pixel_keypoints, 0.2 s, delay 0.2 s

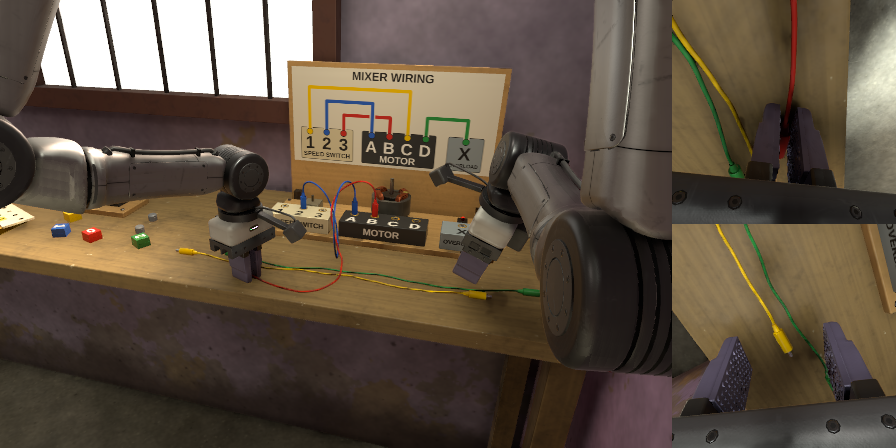R 209 51 714, -18 72 67, 51 -52 69, 60. L -150 77 794, 0 90 43, -60 34 -72, 11. Base. Camera 421, 0 -91 -43

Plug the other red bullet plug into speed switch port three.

R669459500 L389428460415524492421512482 B500500500
